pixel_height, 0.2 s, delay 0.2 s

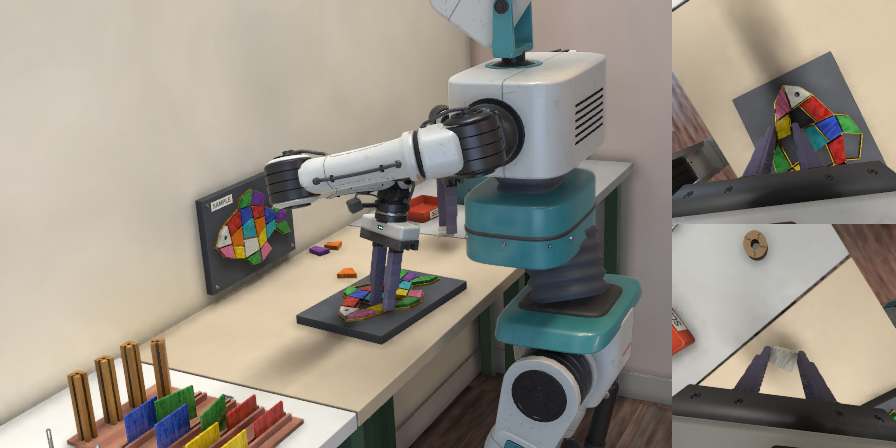R 217 699 2145, -1 100 0, 18 0 -98, 50. L 38 712 1724, -17 98 -12, -57 0 82, 31. Base. Camera 751, -2 30 95, 100 8 0

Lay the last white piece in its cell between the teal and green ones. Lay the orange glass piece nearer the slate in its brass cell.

R446222057500501500494 L380297049500495500500 B500500500
